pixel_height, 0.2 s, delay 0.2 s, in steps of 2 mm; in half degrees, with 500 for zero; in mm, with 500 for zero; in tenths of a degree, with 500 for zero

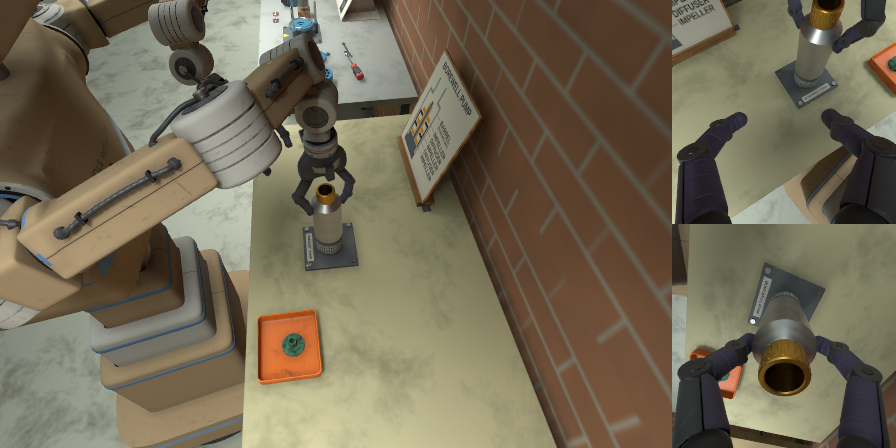R -40 601 519, 1 100 -1, 91 0 42, 54, tips 0 -35 145, 0 36 146. L -147 565 629, 59 76 -26, -40 -1 -92, 76, tips 0 47 145, 0 -46 146. Base. Camera 1443, -3 79 61, 100 3 0

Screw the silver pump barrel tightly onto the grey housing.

R325202421500481500509t500494500i500506500 L276154439500500500499t500500500i500500500 B500500500
